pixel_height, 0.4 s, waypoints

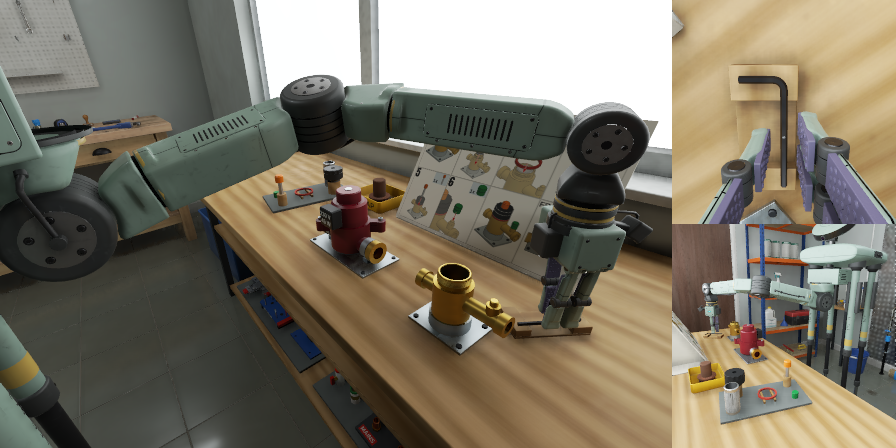R 291 346 371, 1 100 0, 0 0 -100, 20. Base. Camera 390, -3 45 89, 100 7 0

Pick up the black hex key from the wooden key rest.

R551317028500501500500 B499500500
